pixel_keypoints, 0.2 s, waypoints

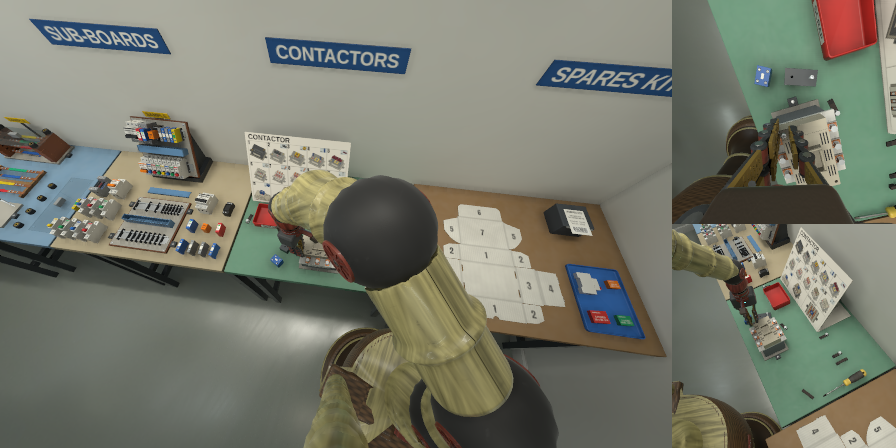R -130 89 860, 0 47 88, 38 -81 44, 15. Camera 933, 0 -47 -88

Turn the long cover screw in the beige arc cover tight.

R458516497462544497462530498
